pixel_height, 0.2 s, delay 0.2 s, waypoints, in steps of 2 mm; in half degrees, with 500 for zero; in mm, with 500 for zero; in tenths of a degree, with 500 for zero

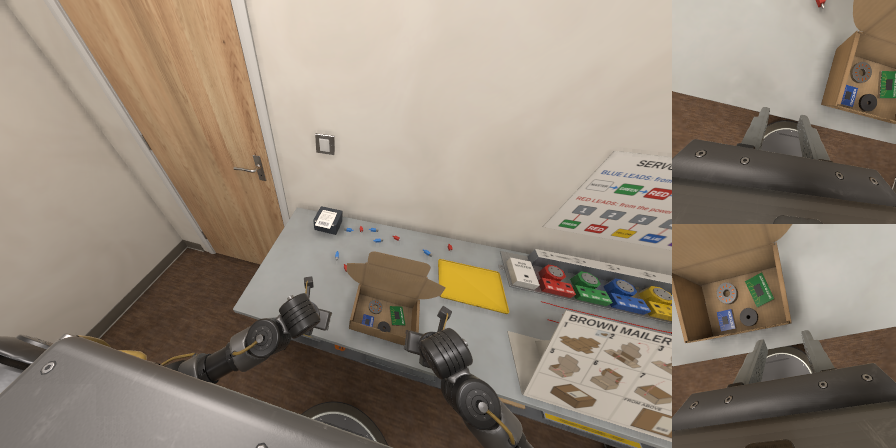R 240 693 207, 10 93 36, 96 0 -26, 49. L -62 694 283, 9 93 36, 97 1 -25, 40. Base. Camera 1641, 0 71 70, 100 0 0

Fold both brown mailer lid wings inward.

R422339475500500500500 L316313472500500499500 B500500500
